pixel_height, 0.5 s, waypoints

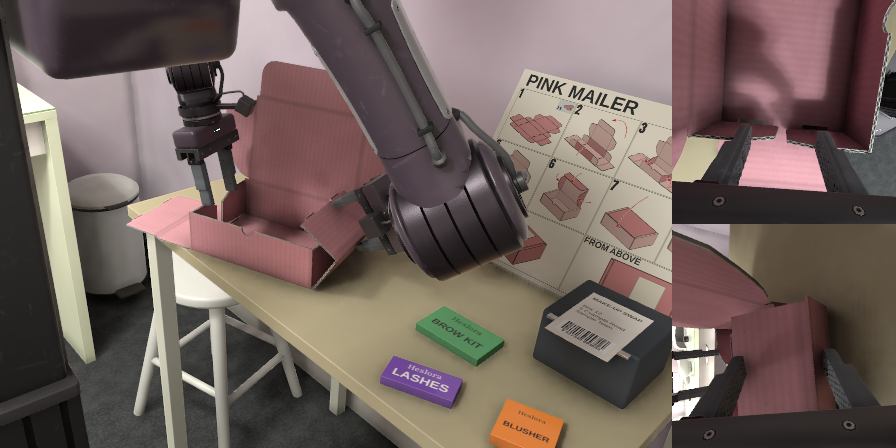R 52 474 901, -51 54 67, 52 81 -27, 68. L -176 471 993, 19 98 -8, -44 1 -90, 57. Base. Camera 551, 2 47 88, 100 -5 0

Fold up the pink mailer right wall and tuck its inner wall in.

R337218073487508458499 L216196069499500501502 B500500500
